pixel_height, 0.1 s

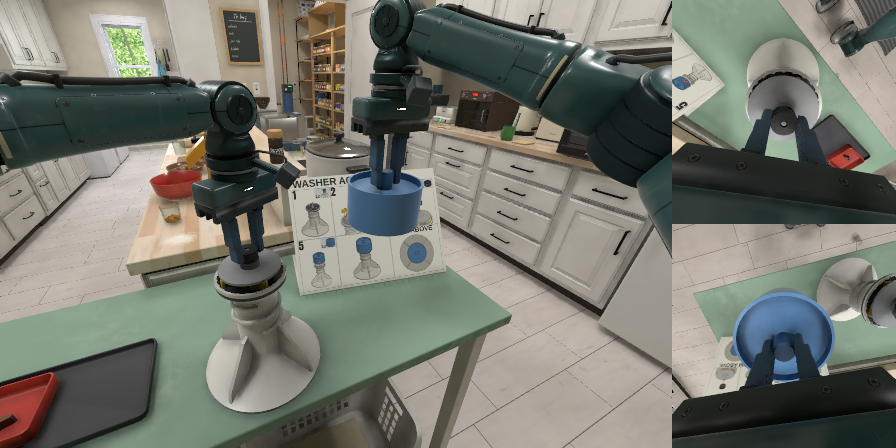R 82 149 451, -1 100 -1, -91 -1 -41, 25. L -141 245 380, -1 100 -1, -56 -1 -83, 31. Base. Camera 503, 0 47 88, 100 0 0

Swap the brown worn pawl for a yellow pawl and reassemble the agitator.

R385176354500500500475 L247247258499553500469 B500500500
